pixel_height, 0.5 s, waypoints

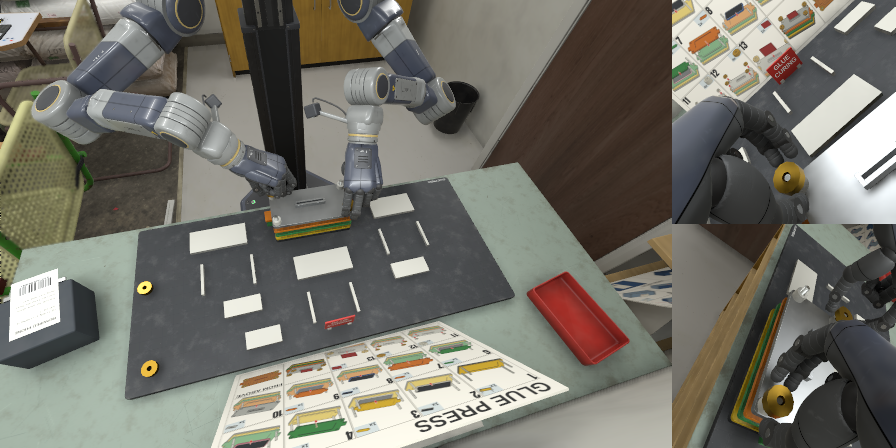R -116 547 432, 0 100 0, 99 0 14, 31, tips 15 24 125, 23 70 125, 7 70 125, -10 40 66, -21 39 60. L 55 547 401, -6 100 -7, -5 7 100, 31, tips 15 -24 124, 24 -70 125, 6 -70 126, -10 -40 66, -21 -39 59. Base. Camera 654, 4 84 54, 100 -5 0

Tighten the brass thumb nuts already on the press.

R271189107500500500499t500500500i500500500m500501500r500500500l500500500 L347203108495591493499t500500500i500499500m500500500r500501499l500500500 B500500500
